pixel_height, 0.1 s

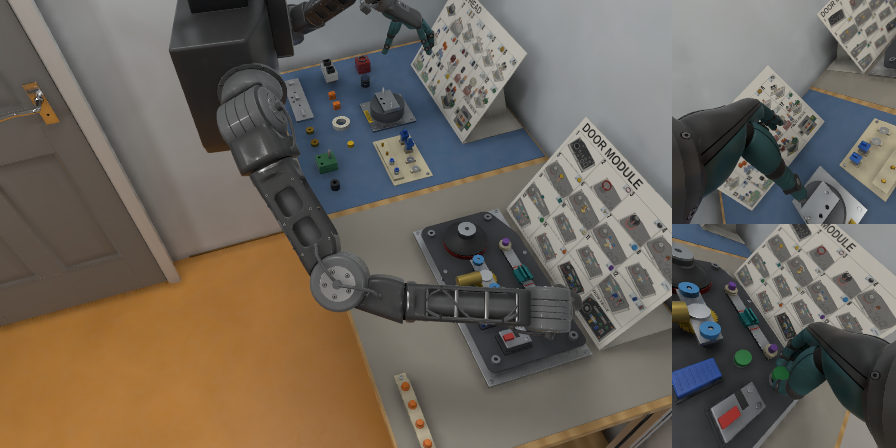R 354 1014 555, 0 100 0, 69 0 72, 20, tips 15 29 124, 24 63 126, 6 64 125, -10 42 56. L 127 843 1297, 0 100 0, -100 1 10, 96, tips 15 12 123, 21 -106 124, 4 -106 125, -13 -107 122. Base. Camera 1097, -6 77 64, 100 8 0

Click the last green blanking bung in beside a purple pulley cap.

R548323071499501499485t502516495i498490497m500493497r500500500 L406049254500500500500 B500500500
